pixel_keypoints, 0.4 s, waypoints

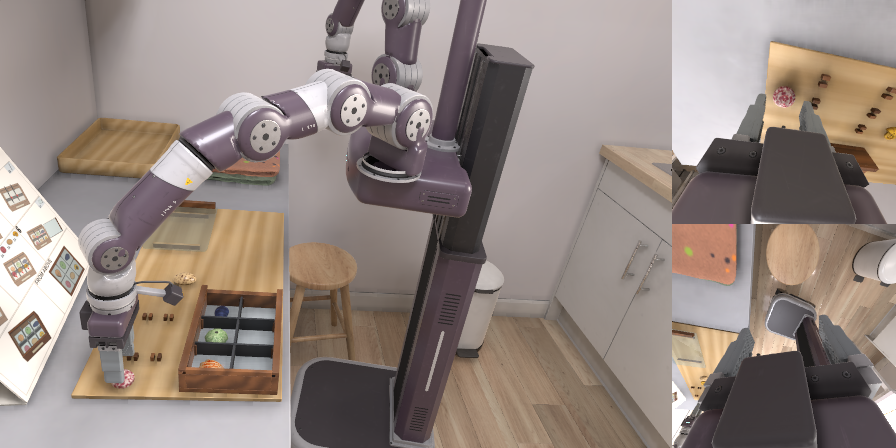R -16 -366 1537, -12 87 47, 87 -14 47, 94. L -355 226 832, -13 87 48, -8 -49 87, 50. Base. Camera 1488, 12 -87 -47

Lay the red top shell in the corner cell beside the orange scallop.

R498259500 L281642520293702518281749519 B500500500
